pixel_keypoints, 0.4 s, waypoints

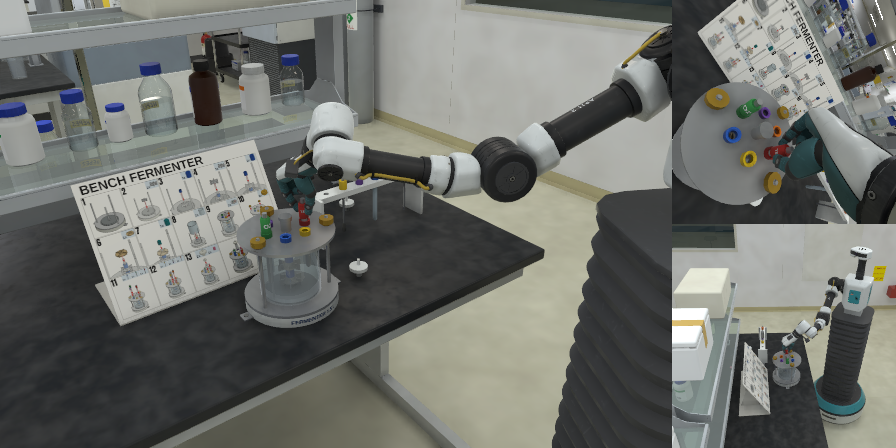R -69 -33 1153, 16 77 61, -81 -25 53, 5, tips 15 32 124, 16 59 125, 7 45 63, -10 43 56, -22 42 51. Base. Camera 710, -4 -89 -46

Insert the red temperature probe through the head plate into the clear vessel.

R454410506470484507462481504t504529488i505472486m500500500r500499500l501500500
